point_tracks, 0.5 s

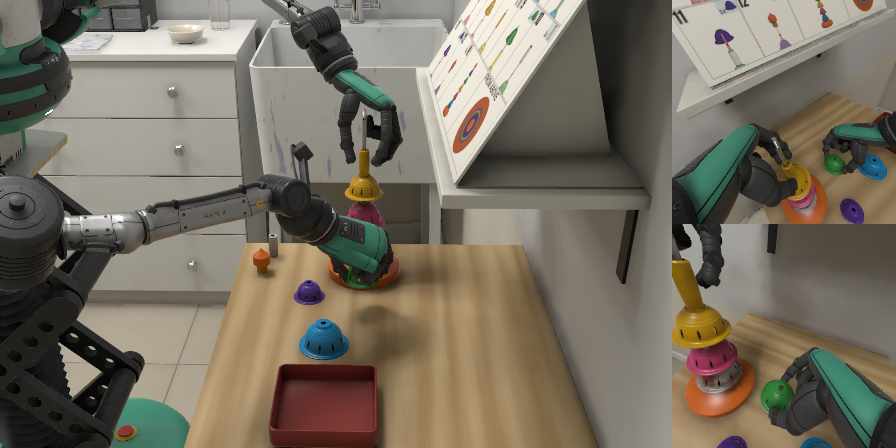R 39 71 1148, 2 61 79, 100 1 -4, 23, tips 15 20 124, 15 72 125, 7 45 62, -10 43 56, -22 42 51. L 45 -106 1193, -9 99 10, -95 -12 28, 27, tips 15 -26 125, 24 -67 125, 6 -68 126, -10 -40 66, -22 -39 59. Base. Camera 653, -1 -89 -45
0: (361.3, 221.3, 1.053)
1: (346.4, 270.1, 1.148)
2: (375.4, 270.4, 1.147)
3: (0.015, 0.020, 0.124)
4: (0.015, 0.072, 0.125)
5: (0.007, 0.045, 0.062)
6: (-0.010, 0.043, 0.056)
7: (-0.022, 0.042, 0.051)
10: (371.2, 77.5, 1.181)
11: (349.2, 153.6, 1.199)
12: (378.0, 156.5, 1.186)
13: (0.015, -0.026, 0.125)
14: (0.024, -0.067, 0.125)
15: (0.006, -0.068, 0.126)
16: (-0.010, -0.040, 0.066)
17: (-0.022, -0.039, 0.059)
base: (0.000, 0.000, 0.000)

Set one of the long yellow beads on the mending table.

0: (360.9, 250.2, 1.072)
1: (351.6, 295.9, 1.167)
2: (370.3, 296.1, 1.166)
3: (0.016, 0.032, 0.122)
4: (0.016, 0.062, 0.123)
6: (-0.010, 0.042, 0.056)
7: (-0.021, 0.041, 0.052)
10: (371.2, 77.5, 1.181)
11: (349.2, 153.6, 1.200)
12: (377.9, 156.5, 1.187)
13: (0.015, -0.027, 0.125)
16: (-0.010, -0.041, 0.065)
17: (-0.021, -0.039, 0.059)
